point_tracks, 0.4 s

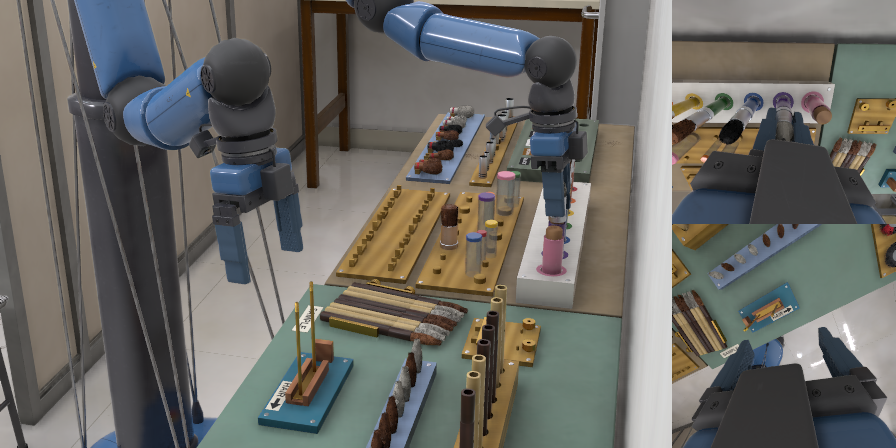R -84 39 1199, 12 94 32, -55 34 -76, 94. L 342 -30 1547, 13 93 34, -44 36 -82, 23. Base. Camera 704, -2 -92 -39
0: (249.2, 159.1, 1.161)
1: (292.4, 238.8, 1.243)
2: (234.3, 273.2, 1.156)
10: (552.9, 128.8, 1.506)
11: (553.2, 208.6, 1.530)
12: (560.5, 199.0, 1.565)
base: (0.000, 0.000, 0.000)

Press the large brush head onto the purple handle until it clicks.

0: (252.7, 161.1, 1.159)
1: (295.4, 240.7, 1.242)
2: (237.5, 275.2, 1.155)
10: (550.7, 145.6, 1.521)
11: (551.7, 221.8, 1.554)
12: (555.1, 217.2, 1.571)
